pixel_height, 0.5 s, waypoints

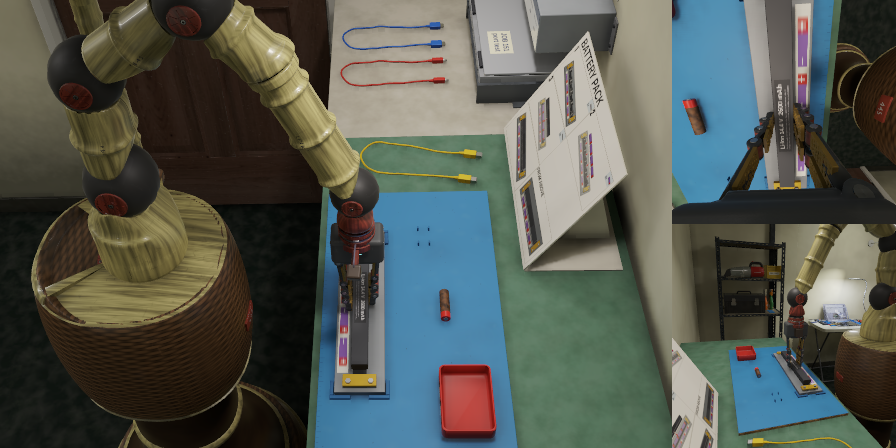R -34 1268 972, -1 100 0, -100 -1 4, 29. Camera 1320, -5 74 67, 100 6 0

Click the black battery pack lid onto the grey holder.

R359298039500500500471
